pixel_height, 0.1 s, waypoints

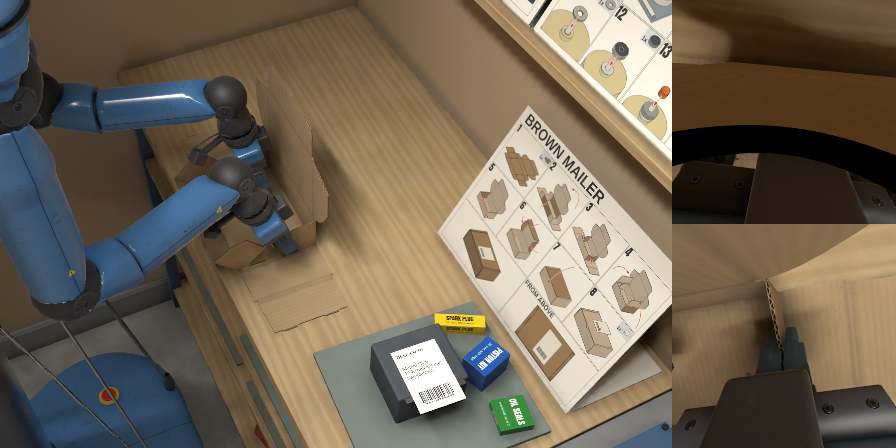R -80 1219 1024, 37 91 17, 42 0 -91, 7. L -141 1208 1178, 19 98 9, 33 2 -94, 74. Base. Camera 1255, 0 75 66, 100 -1 0

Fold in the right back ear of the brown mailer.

R285244033495501512499 L239163087505550510462 B500500500
